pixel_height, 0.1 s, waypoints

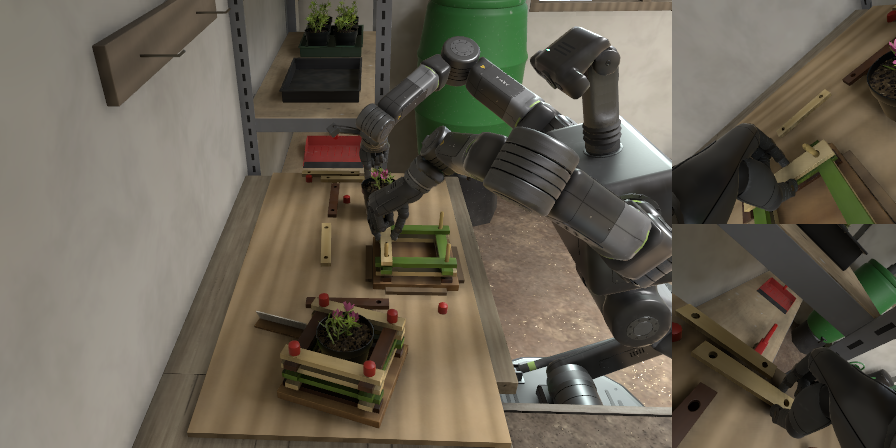R 73 682 1325, 0 100 1, 5 0 100, 8, tips 15 30 124, 15 62 126, 7 43 69, -10 40 61, -21 40 55. L 92 626 951, 0 100 -2, 100 0 -6, 8, tips 15 -32 124, 15 -63 125, 7 -45 62, -11 -43 56, -22 -42 51. Base. Camera 709, -1 53 85, 100 2 0

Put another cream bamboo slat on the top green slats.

R367171039500500500492t501512497i502486496m500500497r500501497l500500498 L385233083500500500492t500497499i500503499m500500500r500500500l500500500 B500500500
